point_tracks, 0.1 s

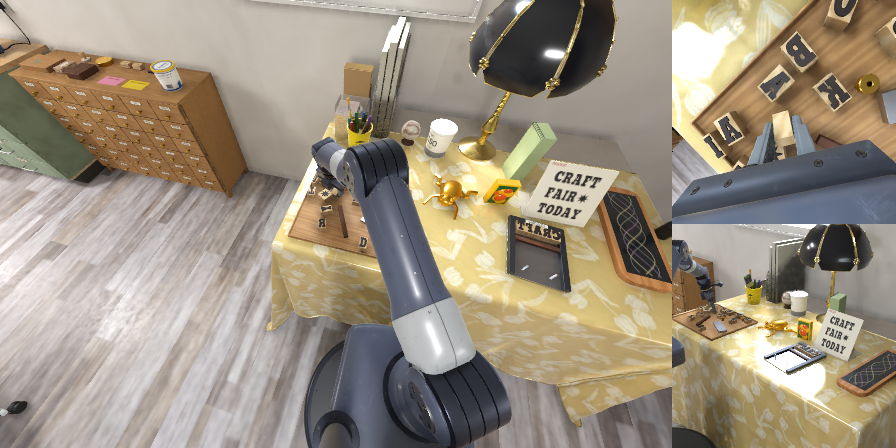R 5 -124 942, 15 38 91, 76 54 -36, 26. Base. Camera 751, 0 -56 -83
0: (330.9, 171.4, 0.832)
1: (331.6, 186.7, 0.950)
2: (341.2, 192.8, 0.933)
base: (0.000, 0.000, 0.000)

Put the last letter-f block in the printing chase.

0: (331.0, 171.4, 0.832)
1: (332.8, 187.4, 0.948)
2: (340.0, 192.1, 0.936)
